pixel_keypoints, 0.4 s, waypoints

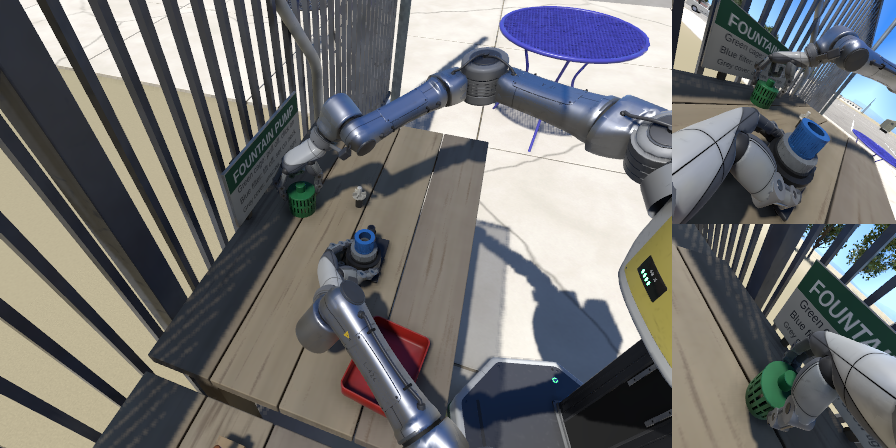R -91 -84 987, 1 67 74, -99 12 -10, 64, tips 12 10 134, 26 91 135, 7 90 135, -12 47 60. L 59 78 871, 72 -15 68, 62 58 -53, 70, tips 12 -8 134, 25 -96 138, 7 -93 135, -11 -47 61. Camera 729, -1 -67 -74

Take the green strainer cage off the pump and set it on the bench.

R461396501481448501446454500t500499500i500502500m500502500r500499500 L486568505535566510514536501t503461493i500506501m499520496r500500500
